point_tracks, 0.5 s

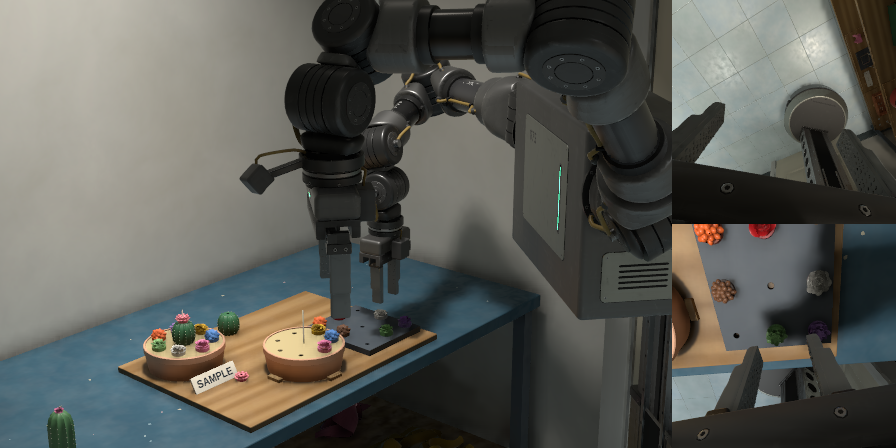R 95 131 2150, 2 95 31, 57 -26 78, 44. L -2 68 1232, 2 95 31, -11 -31 95, 110. Camera 897, -2 -95 -31
0: (384.2, 231.8, 2.113)
1: (375.5, 296.4, 2.125)
2: (393.4, 285.9, 2.175)
10: (331.1, 180.0, 1.195)
11: (327.5, 264.8, 1.294)
12: (340.1, 307.2, 1.171)

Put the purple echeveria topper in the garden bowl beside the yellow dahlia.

0: (404.0, 241.4, 2.145)
1: (399.7, 305.7, 2.153)
2: (407.9, 293.8, 2.211)
10: (331.3, 179.6, 1.196)
11: (327.6, 264.5, 1.294)
12: (340.3, 306.8, 1.171)
